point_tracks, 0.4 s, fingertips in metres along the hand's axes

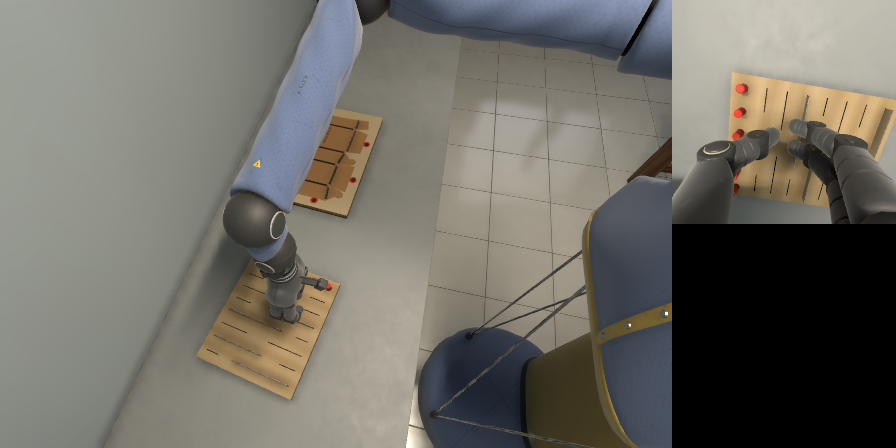R -95 175 863, 4 50 87, -29 83 -47, 10, tips 0 -17 176, 15 16 178, -15 16 178. Base. Camera 904, -4 -50 -86
0: (285.8, 279.9, 0.759)
1: (295.9, 293.2, 0.870)
2: (291.4, 305.4, 0.856)
3 thumb: (0.000, -0.017, 0.176)
4 index: (0.015, 0.016, 0.178)
5 middle: (-0.015, 0.016, 0.178)
base: (0.000, 0.000, 0.000)

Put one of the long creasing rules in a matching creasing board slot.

0: (286.4, 297.8, 0.755)
1: (296.9, 309.2, 0.866)
2: (291.4, 321.4, 0.852)
5 middle: (-0.015, 0.015, 0.178)
